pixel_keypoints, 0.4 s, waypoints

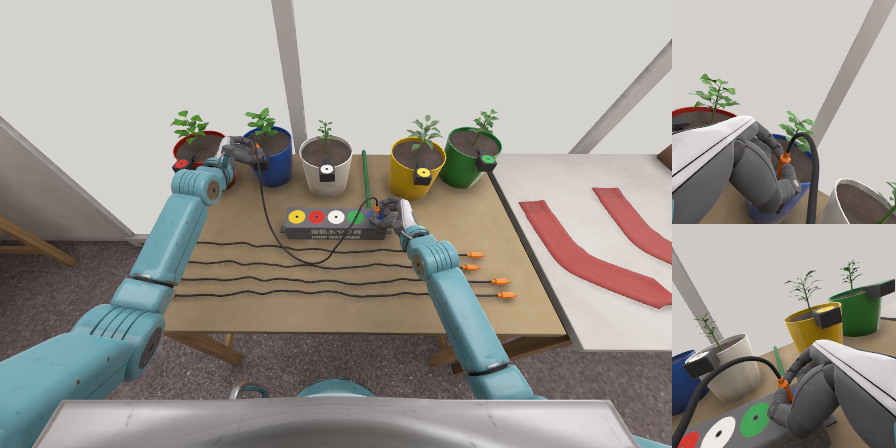R 96 -34 662, -73 -11 67, 53 -70 47, 3, tips 19 34 105, 18 58 107, 6 45 62. L -197 -196 669, 69 -22 69, 62 68 -40, 2, tips 20 -35 105, 18 -59 108, 6 -45 62. Base. Head 0 54. Camera 593, 0 -59 -81

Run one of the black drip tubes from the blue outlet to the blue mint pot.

R579488508535485510537480505t501516493i504484490m500499501 L380395512427394514424390509t500483492i504516490m500501501 B500500500
